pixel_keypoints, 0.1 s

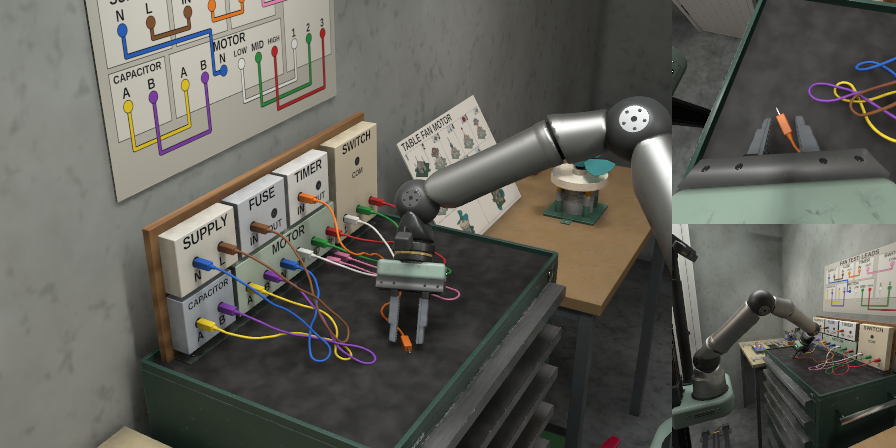R 115 183 1356, -10 98 -15, -98 -6 20, 33. Camera 1732, -3 -90 -43

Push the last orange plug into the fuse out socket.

R575557500
